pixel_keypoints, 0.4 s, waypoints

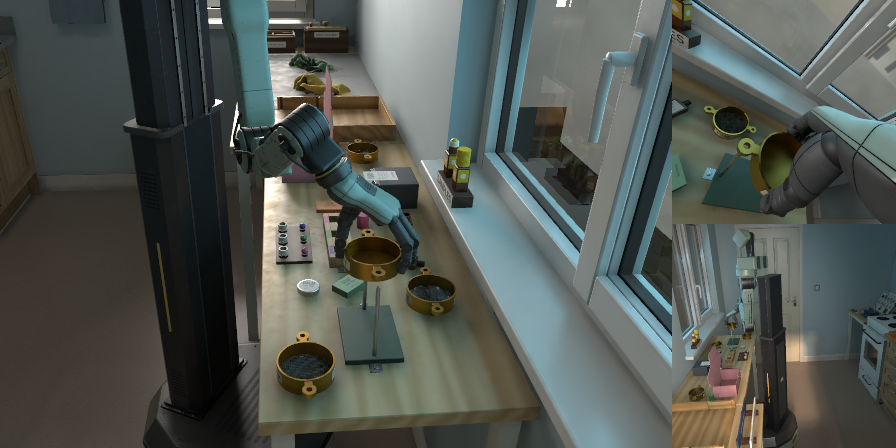R 65 53 1115, -3 88 47, 98 11 -15, 99, tips 19 0 149, 27 119 150, 5 117 150, -16 114 146. Base. Camera 770, 2 -88 -48

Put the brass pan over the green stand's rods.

R537475513507558511562568513t502514501i500492502m500495501r500500500 B500500500
